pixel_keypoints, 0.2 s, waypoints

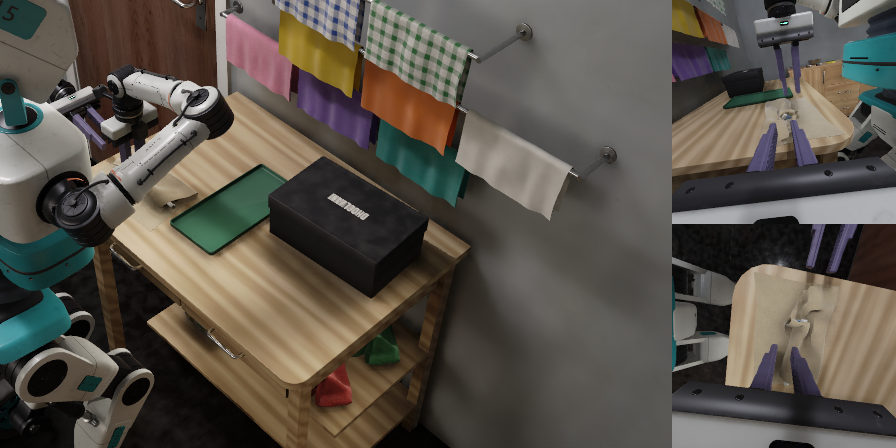R -483 -129 2104, -7 71 70, 65 -49 57, 25. L -578 -210 2213, 68 66 -31, -70 47 -54, 25. Base. Camera 1480, 7 -71 -70

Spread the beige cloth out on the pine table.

R296371494294436494308423494 L244329491264385496279374496 B500500500
